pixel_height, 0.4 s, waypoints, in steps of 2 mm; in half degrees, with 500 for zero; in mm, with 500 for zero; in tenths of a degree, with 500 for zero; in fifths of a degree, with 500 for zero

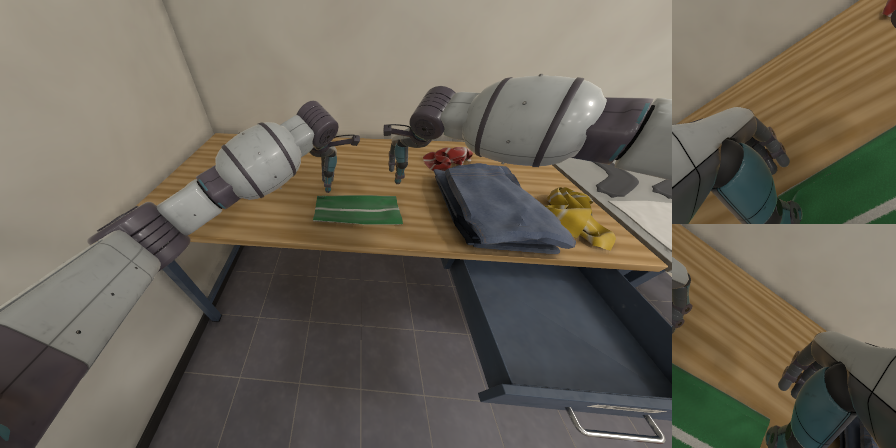R 200 404 645, 0 100 -1, 2 1 100, 50, tips 22 23 153, 30 93 155, 5 93 155. L -26 452 660, -1 99 -10, -1 -10 -99, 49, tips 21 -23 153, 30 -93 154, 6 -93 154. Base. Head 5 45. Camera 1329, 0 71 71, 100 0 0

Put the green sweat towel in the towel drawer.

R386186431501499500501t500500500i500500500m500500500 L328188426509499500501t500500500i500500500m500500500 B500500500
